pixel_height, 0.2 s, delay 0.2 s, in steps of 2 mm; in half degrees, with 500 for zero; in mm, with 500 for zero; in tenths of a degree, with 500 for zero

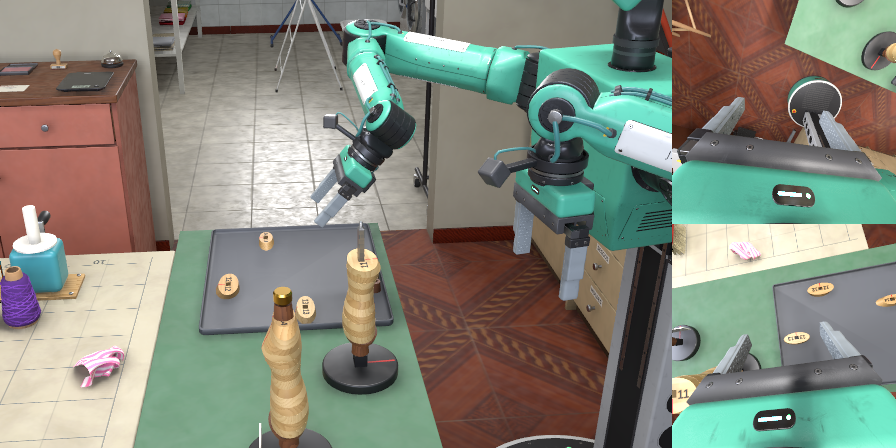R -36 642 1394, -64 77 -6, -9 0 100, 100. L 256 488 879, 0 100 0, -26 0 97, 110. Base. Camera 1714, 0 44 90, 100 1 0

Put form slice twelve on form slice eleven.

R279226503500501501500 L543264614500500500500 B500500500
